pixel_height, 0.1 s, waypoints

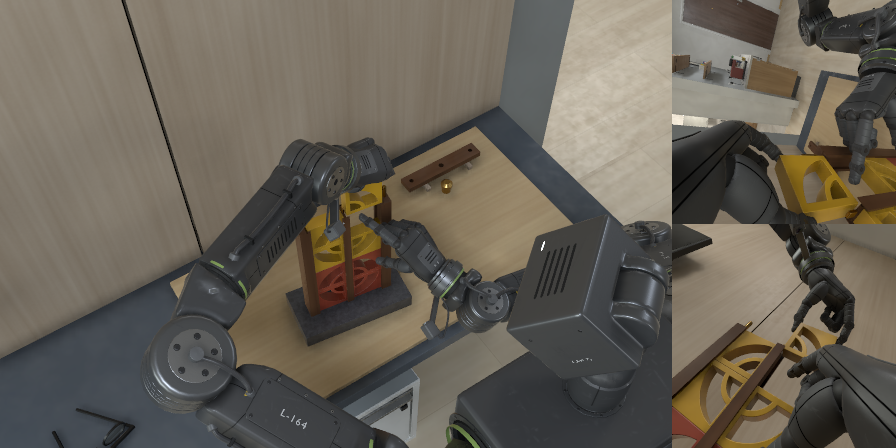R 5 1093 775, -77 31 56, -25 -95 18, 61, tips 12 -11 103, 13 89 104, 5 36 62, -8 34 55, -18 33 50. L -9 965 791, -19 86 47, -92 1 -39, 38, tips 14 -4 105, 13 -71 106, 6 -38 53, -9 -37 47, -19 -35 43. Base. Camera 1304, -4 80 59, 100 5 0

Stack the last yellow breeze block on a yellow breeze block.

R372239211501500500499t500499500i501501500m500500500l500500500 L361187322500500500485t501480498i501520498m500501501r501501501l500500500 B500500500
